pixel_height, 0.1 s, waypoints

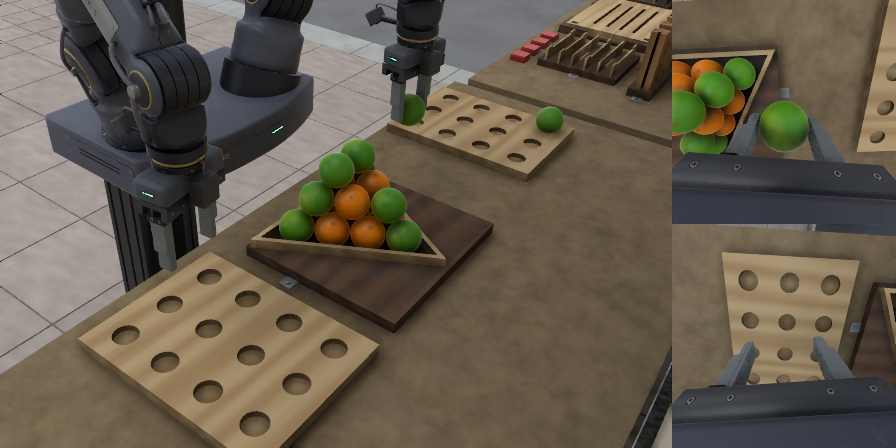R -170 532 688, 0 100 0, 48 0 88, 70. L 147 527 1087, 0 100 0, 70 0 71, 56. Base. Camera 701, 2 58 81, 100 -3 0

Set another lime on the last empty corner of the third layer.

R188242168500500500500 L391124191500500500497 B501500499
